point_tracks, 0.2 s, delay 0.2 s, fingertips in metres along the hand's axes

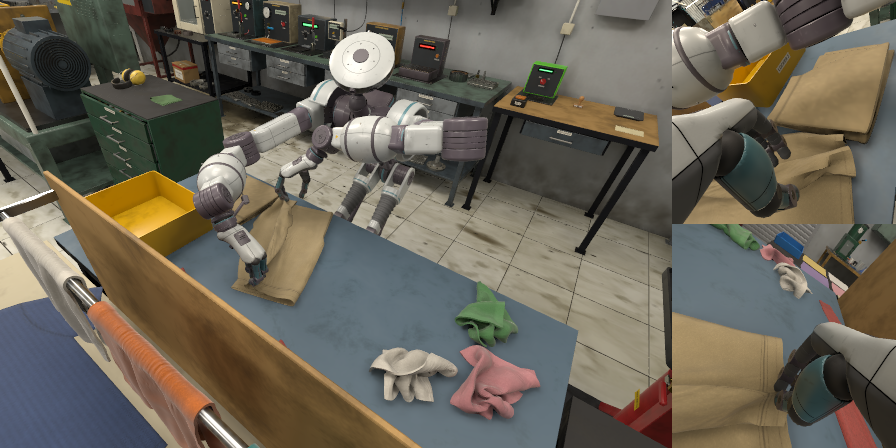R -245 155 1044, -3 81 59, 74 42 -53, 0, tips 23 53 151, 30 70 154, 6 66 152. L -158 -111 1306, -6 79 60, 98 -8 20, 37, tips 21 -30 153, 30 -88 155, 6 -86 155. Base. Camera 825, 5 -79 -61
0: (248.7, 244.0, 0.973)
1: (251.1, 273.2, 1.049)
2: (255.2, 276.6, 1.039)
3 thumb: (0.023, 0.053, 0.151)
4 index: (0.030, 0.070, 0.154)
5 middle: (0.006, 0.066, 0.152)
10: (292.2, 164.6, 1.233)
11: (300.4, 192.9, 1.311)
12: (285.2, 193.9, 1.300)
13 thumb: (0.021, -0.030, 0.153)
14 index: (0.030, -0.088, 0.155)
15 middle: (0.006, -0.086, 0.155)
base: (0.000, 0.000, 0.000)

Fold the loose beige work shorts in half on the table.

0: (248.6, 243.9, 0.973)
1: (251.1, 273.2, 1.049)
2: (255.2, 276.5, 1.039)
3 thumb: (0.025, 0.073, 0.142)
4 index: (0.029, 0.053, 0.147)
5 middle: (0.007, 0.061, 0.150)
10: (284.6, 176.6, 1.260)
11: (291.1, 204.4, 1.334)
12: (278.7, 203.5, 1.332)
13 thumb: (0.021, -0.036, 0.153)
14 index: (0.030, -0.083, 0.155)
15 middle: (0.006, -0.084, 0.154)
